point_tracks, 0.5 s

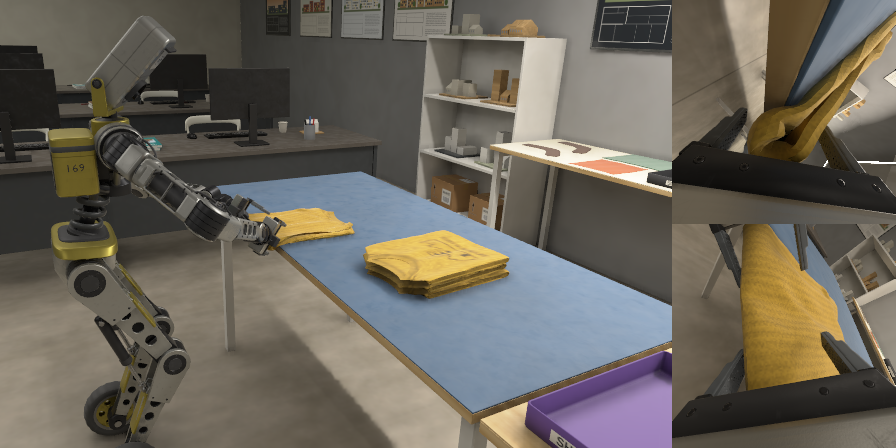R -203 47 1835, 18 12 98, 53 -85 0, 98. L -270 5 1947, 85 51 -15, 52 -86 1, 98. Base. Camera 646, 3 -95 -32
0: (261.7, 233.7, 1.717)
1: (263.5, 252.6, 1.834)
2: (282.5, 222.0, 1.835)
10: (229.4, 207.0, 1.965)
11: (266.4, 209.9, 1.948)
12: (248.8, 238.9, 1.947)
base: (0.000, 0.000, 0.000)

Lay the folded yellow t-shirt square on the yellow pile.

0: (260.9, 228.7, 1.711)
1: (265.7, 243.2, 1.828)
2: (278.9, 222.1, 1.828)
10: (228.6, 202.4, 1.958)
11: (263.3, 209.4, 1.940)
12: (250.6, 230.5, 1.940)
